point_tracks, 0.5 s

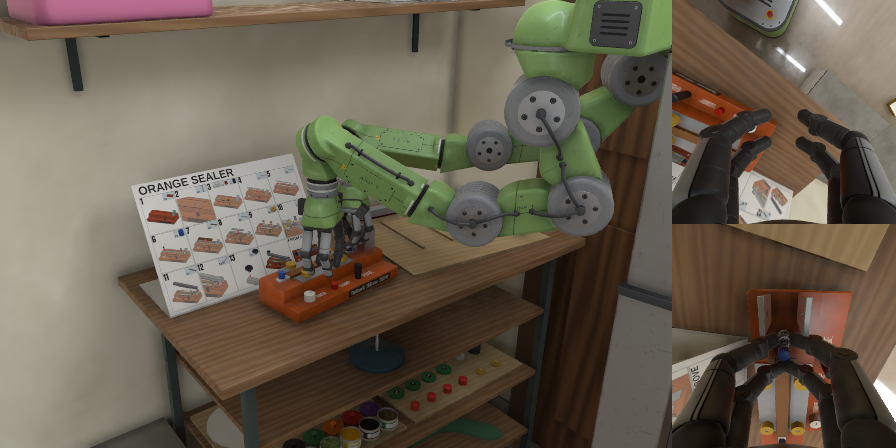R 35 41 1537, 1 92 38, 71 26 -65, 8, tips 18 -11 146, 18 13 146, -18 6 146, -18 -5 146. L -24 81 1255, 1 92 38, -32 36 -88, 28, tips 18 22 147, 18 -22 146, -18 -22 147, -18 22 147. Base. Camera 716, -1 -92 -38
0: (349.4, 193.5, 1.491)
1: (345.2, 238.5, 1.546)
2: (353.6, 241.7, 1.528)
3: (0.018, -0.011, 0.146)
4: (0.018, 0.013, 0.146)
5: (-0.018, 0.006, 0.146)
6: (-0.018, -0.005, 0.146)
10: (321.8, 207.3, 1.210)
11: (318.8, 269.0, 1.234)
12: (326.8, 258.8, 1.276)
13: (0.018, 0.022, 0.147)
14: (0.018, -0.022, 0.146)
15: (-0.018, -0.022, 0.147)
16: (-0.018, 0.022, 0.147)
base: (0.000, 0.000, 0.000)

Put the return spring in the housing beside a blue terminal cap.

0: (349.5, 193.5, 1.491)
1: (344.0, 238.0, 1.549)
2: (354.9, 242.1, 1.525)
3: (0.018, -0.018, 0.145)
4: (0.018, 0.016, 0.146)
5: (-0.018, -0.005, 0.140)
6: (-0.018, 0.007, 0.141)
10: (321.9, 207.3, 1.210)
11: (318.8, 269.1, 1.234)
12: (326.9, 258.8, 1.277)
13: (0.018, 0.023, 0.147)
